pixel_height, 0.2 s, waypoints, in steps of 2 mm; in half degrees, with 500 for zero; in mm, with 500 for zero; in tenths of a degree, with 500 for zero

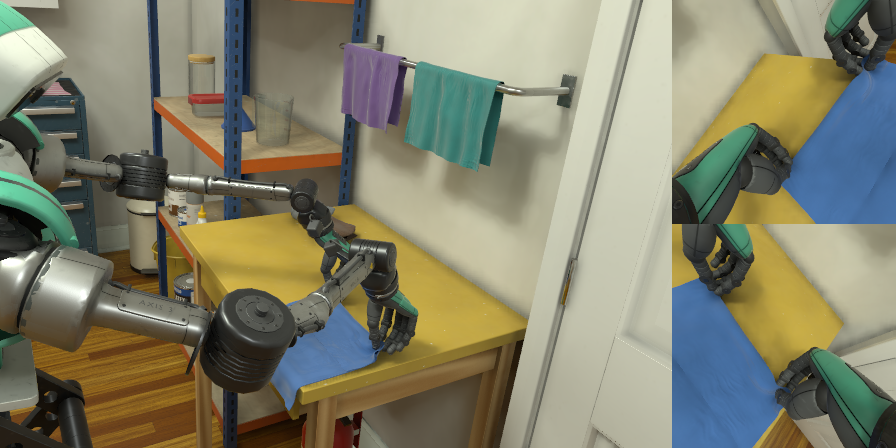R 125 624 949, -13 98 -12, 67 17 72, 0, tips 16 44 122, 21 57 125, 4 55 124, -13 52 122, -28 54 110. L 39 621 1139, -16 99 -2, -98 -16 -11, 0, tips 15 -48 121, 21 -56 125, 4 -56 125, -12 -52 121, -28 -54 109. Base. Camera 1515, 3 38 92, 100 -7 0

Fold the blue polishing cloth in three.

R378343444500500499500t500509496i499491497m500498499r500500500l500501500 L333290446500499500501t501493497i500507497m500502499r500500500 B500500500
